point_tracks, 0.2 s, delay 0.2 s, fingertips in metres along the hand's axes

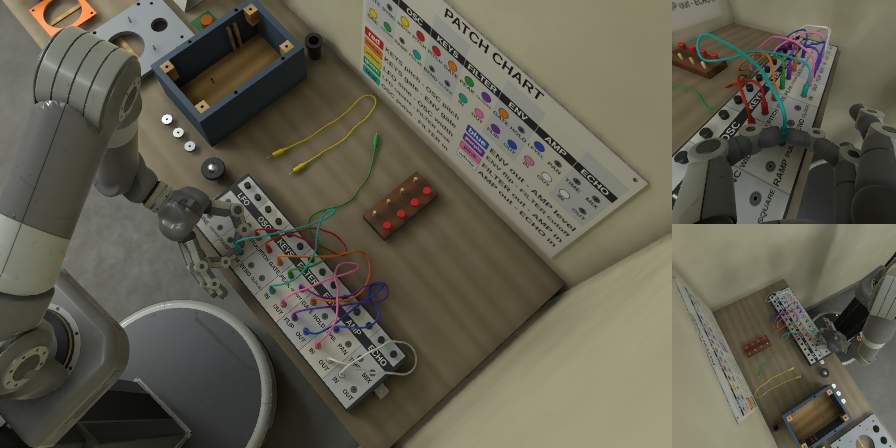R -197 53 1153, 76 55 35, -47 83 -30, 3, tips 0 -15 157, 30 94 176, 0 12 160, -30 95 176. Base. Camera 1184, -2 -32 -95
0: (188.1, 216.1, 1.112)
1: (241.1, 244.0, 1.157)
2: (235.1, 253.7, 1.150)
3 thumb: (0.000, -0.015, 0.157)
4 index: (0.030, 0.094, 0.176)
5 middle: (0.000, 0.012, 0.160)
6 ring: (-0.030, 0.095, 0.176)
base: (0.000, 0.000, 0.000)

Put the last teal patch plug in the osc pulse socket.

0: (189.6, 217.9, 1.118)
1: (241.8, 246.2, 1.163)
2: (236.8, 254.5, 1.157)
3 thumb: (0.000, 0.002, 0.146)
5 middle: (0.000, -0.015, 0.141)
